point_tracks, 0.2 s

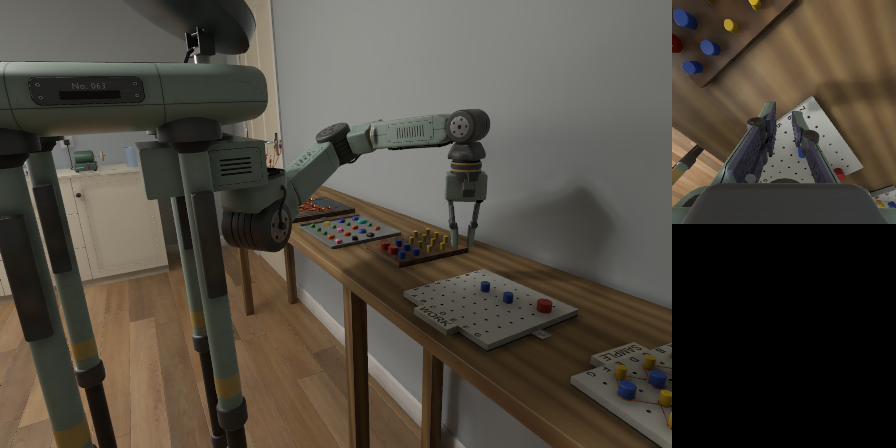R 284 32 904, 4 96 28, 98 2 -21, 20. Base. Camera 383, -4 -96 -28
0: (464.1, 184.6, 0.871)
1: (452.1, 237.0, 0.909)
2: (470.8, 237.6, 0.900)
base: (0.000, 0.000, 0.000)

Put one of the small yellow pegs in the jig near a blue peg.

0: (454.0, 180.3, 0.920)
1: (443.1, 230.3, 0.957)
2: (460.7, 230.6, 0.950)
